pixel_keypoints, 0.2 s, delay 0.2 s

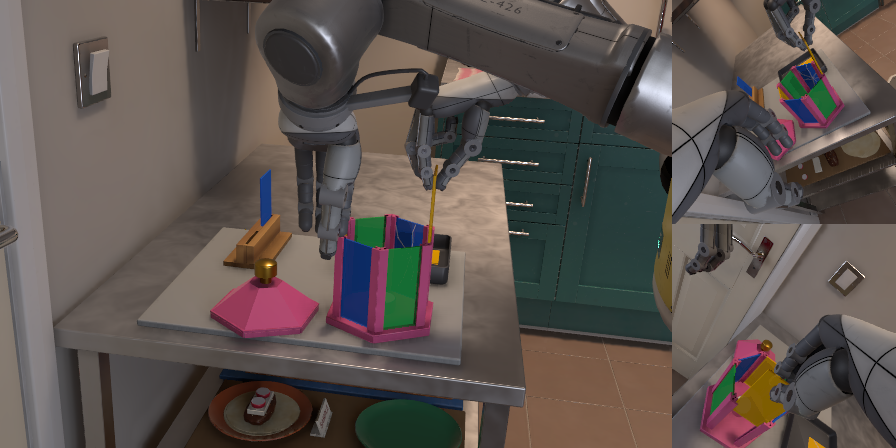R 124 -58 945, -20 92 34, -98 -22 2, 0, tips 18 44 133, 25 57 135, 7 56 135, -11 46 60. L -4 8 746, -4 94 34, -2 34 -94, 42, tips 14 -22 134, 25 -80 135, 6 -80 135, -11 -80 131. Base. Camera 477, 4 -94 -34

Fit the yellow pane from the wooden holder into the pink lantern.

R620316508t501541476i494476487m497480488r500499501 L500332500494529497495494503t500500500i500499501 B500500500
